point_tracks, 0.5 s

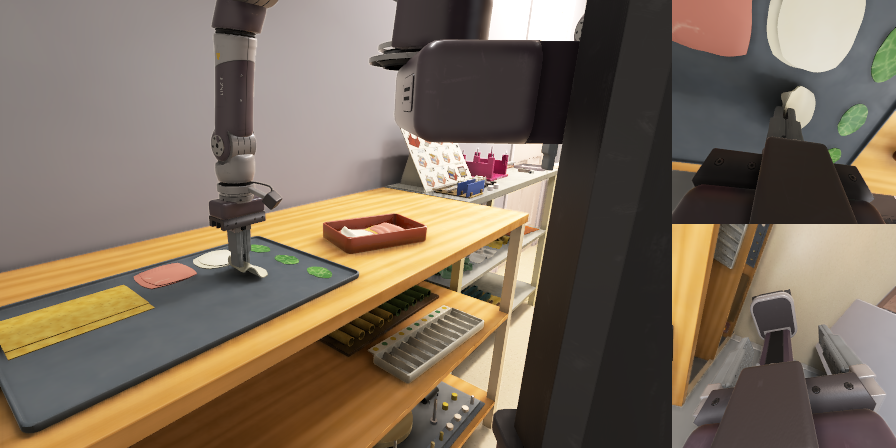R 443 -111 735, -1 96 28, 100 3 -5, 94. L -189 69 790, -1 96 29, 67 -20 72, 4. Base. Camera 1195, 2 -96 -29
0: (588.8, 94.2, 0.701)
1: (544.4, 162.2, 0.738)
2: (608.2, 163.4, 0.732)
10: (236.0, 198.7, 0.756)
11: (244.6, 256.4, 0.799)
12: (234.2, 259.7, 0.781)
base: (0.000, 0.000, 0.000)

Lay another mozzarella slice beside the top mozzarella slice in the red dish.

0: (589.8, 94.2, 0.700)
1: (545.2, 162.1, 0.737)
2: (608.9, 163.5, 0.732)
10: (277.0, 165.3, 0.795)
11: (284.1, 222.0, 0.838)
12: (273.8, 224.5, 0.820)
